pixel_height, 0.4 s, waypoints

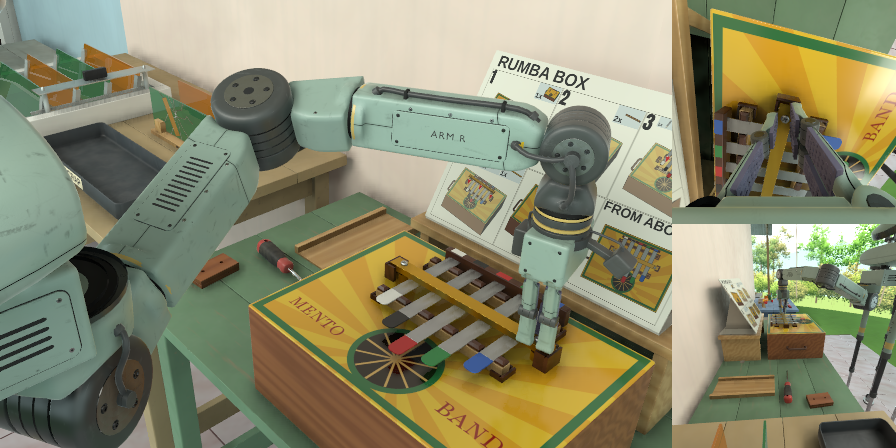R 251 531 660, 0 100 0, -60 0 -80, 15. Base. Camera 737, 0 50 87, 100 0 0

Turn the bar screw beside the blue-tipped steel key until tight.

R540328207500546499485 B500500500
